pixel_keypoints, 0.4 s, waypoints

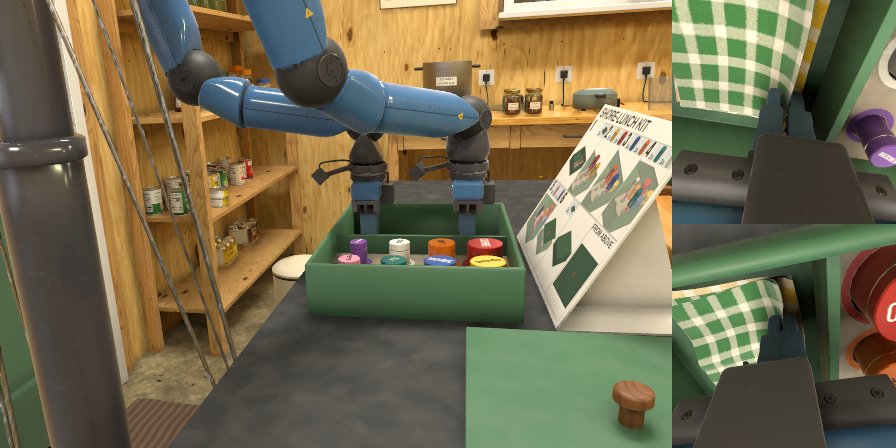R 233 37 1005, 5 96 27, -20 27 -94, 2. L 64 36 1042, 5 96 27, -19 28 -94, 9. Base. Camera 357, -5 -96 -27

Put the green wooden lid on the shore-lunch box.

R629431500628525510629535491 L531433500532533493535522506 B500500500
